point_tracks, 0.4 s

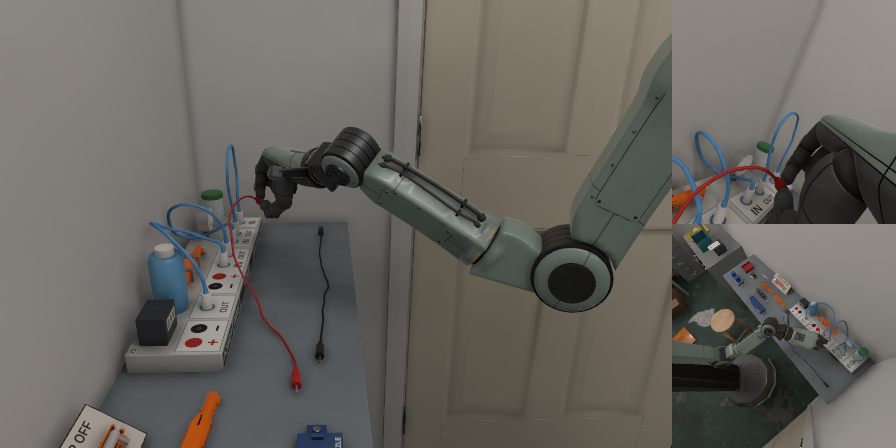R -135 -36 993, -44 67 60, -32 -74 59, 0, tips 22 42 129, 24 69 131, 8 55 75, -13 52 68. Base. Camera 467, 0 -93 -37
0: (286.7, 154.6, 0.921)
1: (262.8, 207.4, 0.987)
2: (260.1, 199.4, 0.999)
3: (0.022, 0.042, 0.129)
4: (0.024, 0.069, 0.131)
5: (0.008, 0.055, 0.075)
6: (-0.013, 0.052, 0.068)
base: (0.000, 0.000, 0.000)

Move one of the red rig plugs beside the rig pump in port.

0: (283.9, 162.9, 0.893)
1: (251.3, 213.4, 0.954)
2: (251.6, 205.5, 0.968)
3: (0.024, 0.054, 0.122)
4: (0.026, 0.057, 0.125)
